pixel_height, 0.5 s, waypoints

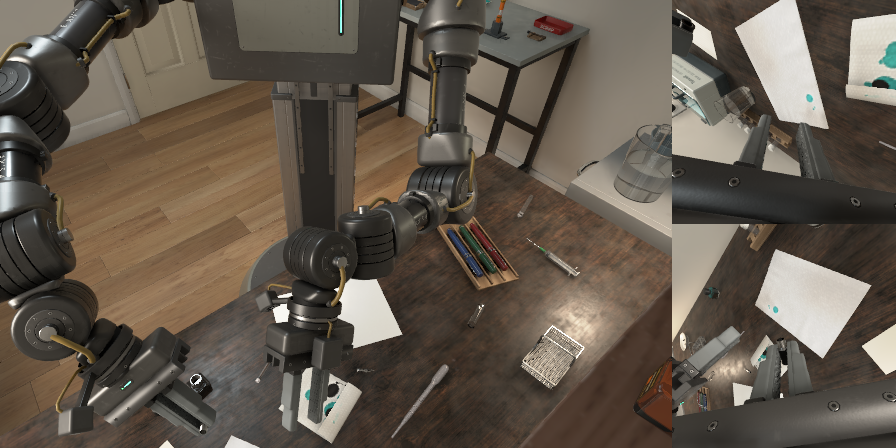R -171 571 223, 64 73 -24, -76 54 -36, 9. L -44 588 235, -11 74 -67, 76 50 43, 30. Base. Camera 707, 0 71 71, 100 0 0

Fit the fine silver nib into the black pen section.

R200418137500500500491 L315403114481554441500 B500500500
